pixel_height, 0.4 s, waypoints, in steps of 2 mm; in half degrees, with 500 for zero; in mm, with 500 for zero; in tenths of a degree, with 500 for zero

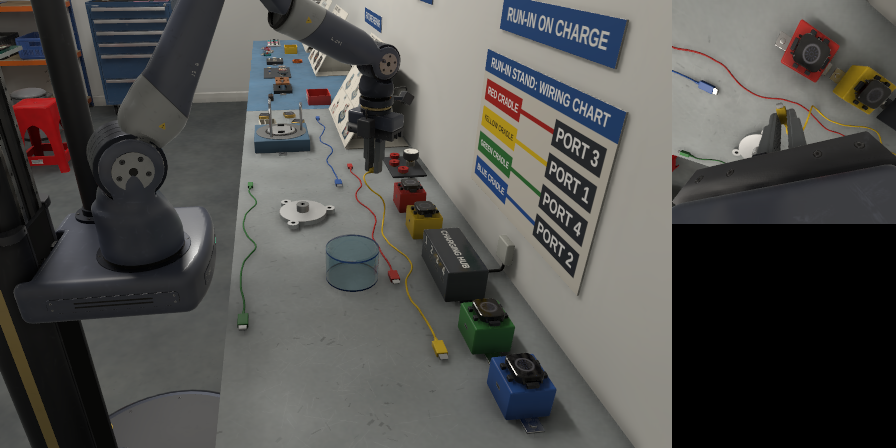R 82 424 1054, 0 100 1, 79 1 -61, 12. Base. Camera 1379, 0 47 88, 100 0 0

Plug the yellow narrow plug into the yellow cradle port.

R376186469499552500488 B500500500
